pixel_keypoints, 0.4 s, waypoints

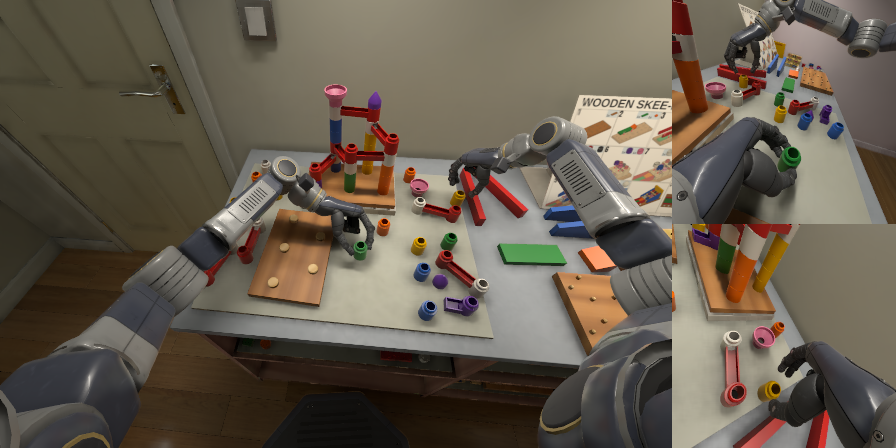R 342 -100 730, 0 62 78, -54 -66 52, 42, tips 15 18 124, 24 75 125, 7 75 125, -10 40 66, -22 39 60. L 52 54 635, 31 95 7, -92 32 -25, 25, tips 15 -28 124, 23 -69 125, 6 -67 124, -10 -43 56, -22 -42 51. Base. Camera 1408, 0 -62 -78

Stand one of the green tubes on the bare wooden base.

R644387500636454497616432503t500499500i500500500m500500500r499500500l500500500 L505461505515537508526531503t502486496i499510498m501505498r500500500l500500500
